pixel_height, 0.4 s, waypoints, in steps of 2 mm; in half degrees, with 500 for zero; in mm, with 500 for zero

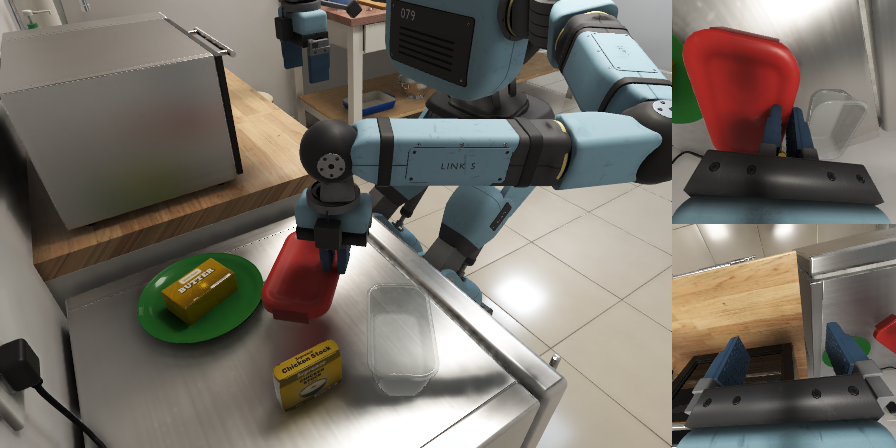R -66 260 842, 0 100 0, 52 0 -85, 94. L -12 418 468, 1 100 0, 98 -1 -21, 11. Camera 1376, -2 60 80, 100 3 0

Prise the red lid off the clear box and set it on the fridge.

R305067558 L329270464500501500489
